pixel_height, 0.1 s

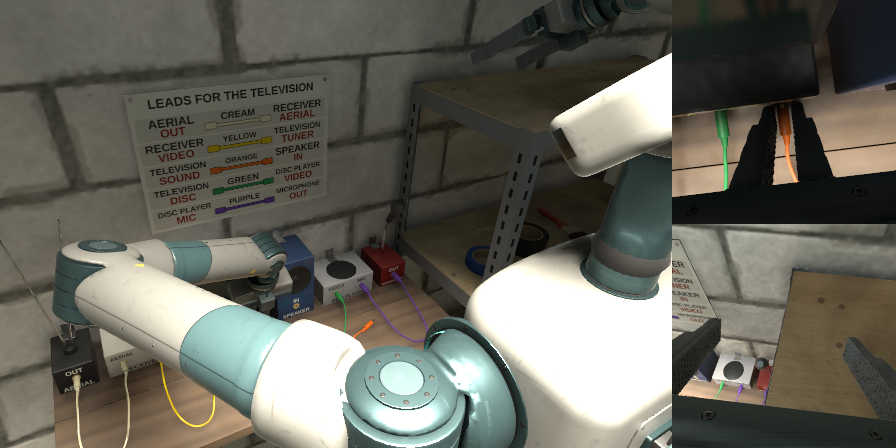R 332 196 959, -51 59 62, 83 14 54, 128. L -162 775 819, -16 95 29, 88 0 48, 17. Base. Camera 817, 2 52 85, 100 -3 0

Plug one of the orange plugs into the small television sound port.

L256322043 B500500500
